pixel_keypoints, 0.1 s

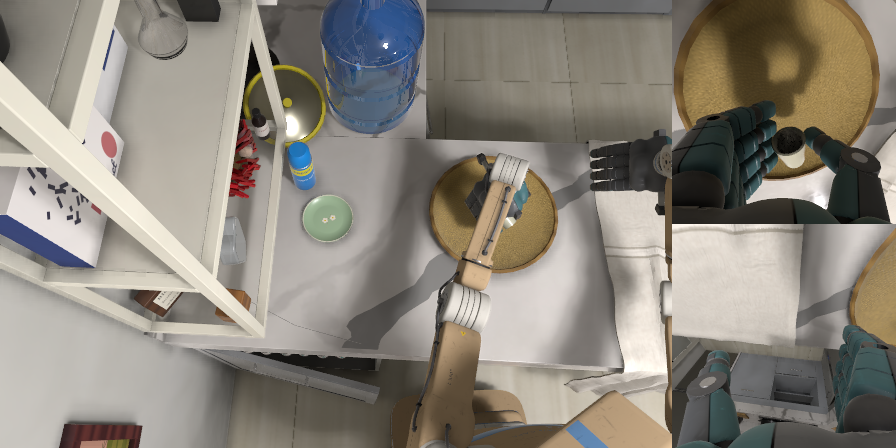R 756 -138 1346, 18 -2 98, -98 1 18, 156, tips 0 -96 181, 43 93 184, 14 93 184, -14 93 184, -43 93 184. L 439 -34 1458, 18 32 93, 89 -46 -1, 38, tips 0 42 180, 43 -22 184, 14 -22 184, -14 -22 184, -43 -22 184. Camera 1463, -5 -36 -93

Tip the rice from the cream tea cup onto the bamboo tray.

R817411500835416500760418500 L661455504666476500654489500t500489498i500504499m500504499r500504498l500504499
